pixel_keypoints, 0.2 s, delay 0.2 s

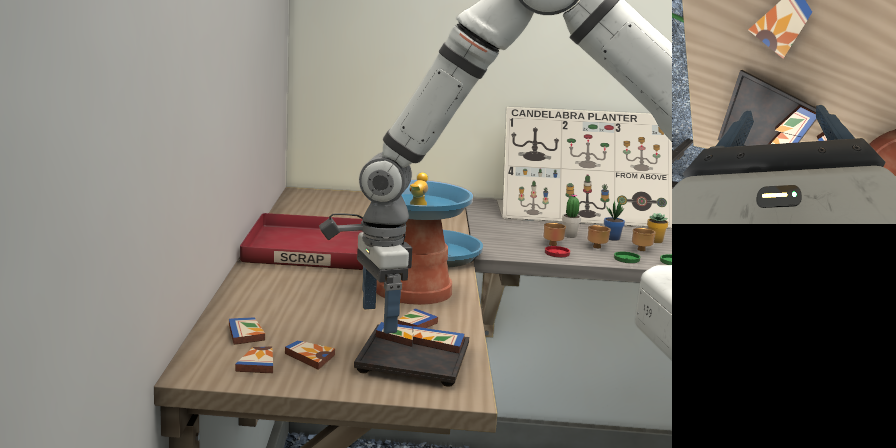R 70 143 1400, -3 96 28, -29 -28 92, 91. Camera 597, 3 -96 -28

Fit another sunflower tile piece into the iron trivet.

R500527492523649502474620483
